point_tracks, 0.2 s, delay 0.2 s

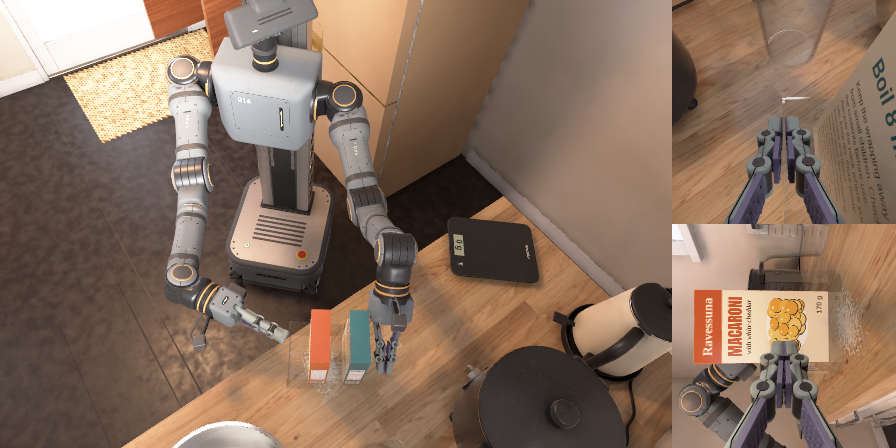R -114 220 896, 90 43 -12, -12 50 86, 0. L 95 271 872, -6 97 24, -100 -5 -7, 2. Camera 988, 6 -52 -85
0: (226.0, 306.2, 0.911)
1: (278.0, 331.7, 0.888)
2: (277.9, 334.5, 0.905)
10: (389.4, 305.0, 0.843)
11: (377.9, 361.9, 0.871)
12: (389.3, 362.2, 0.872)

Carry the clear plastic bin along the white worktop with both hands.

0: (238.8, 297.0, 0.920)
1: (294.4, 313.4, 0.906)
2: (294.0, 316.7, 0.923)
10: (399.6, 276.4, 0.871)
11: (392.3, 333.0, 0.898)
12: (402.0, 332.4, 0.901)
